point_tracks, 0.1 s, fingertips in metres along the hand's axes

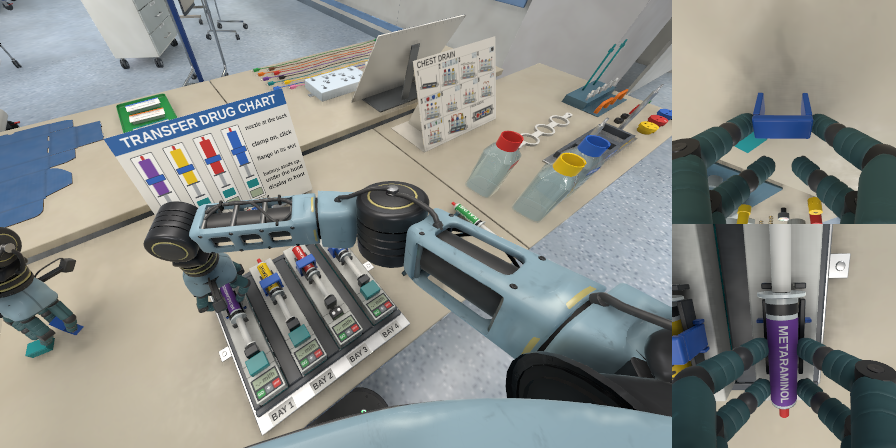R -229 149 552, 0 62 78, -84 43 -34, 18, tips 19 -18 131, 19 16 130, -19 17 131, -19 -18 131. L -580 216 533, -10 81 57, 95 26 -19, 37, tips 19 26 131, 19 -28 132, -19 -15 129, -19 14 129. Base. Camera 611, 0 -61 -79
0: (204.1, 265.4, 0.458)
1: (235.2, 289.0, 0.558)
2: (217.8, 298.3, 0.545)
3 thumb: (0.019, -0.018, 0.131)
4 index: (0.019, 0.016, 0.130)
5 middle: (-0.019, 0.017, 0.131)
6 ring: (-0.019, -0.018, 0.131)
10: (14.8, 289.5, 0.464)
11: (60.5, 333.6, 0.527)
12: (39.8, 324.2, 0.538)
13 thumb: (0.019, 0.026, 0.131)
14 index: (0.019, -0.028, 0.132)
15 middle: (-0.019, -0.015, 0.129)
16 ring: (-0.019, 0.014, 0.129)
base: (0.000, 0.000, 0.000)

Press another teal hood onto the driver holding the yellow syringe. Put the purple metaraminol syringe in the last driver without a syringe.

0: (202.4, 263.2, 0.452)
1: (237.5, 285.5, 0.555)
2: (213.0, 298.4, 0.538)
3 thumb: (0.019, -0.028, 0.131)
4 index: (0.019, 0.028, 0.131)
5 middle: (-0.019, 0.028, 0.131)
6 ring: (-0.019, -0.028, 0.131)
10: (18.6, 278.3, 0.439)
11: (65.5, 324.2, 0.504)
12: (47.6, 319.1, 0.510)
13 thumb: (0.019, 0.018, 0.129)
14 index: (0.019, -0.014, 0.128)
15 middle: (-0.019, -0.015, 0.128)
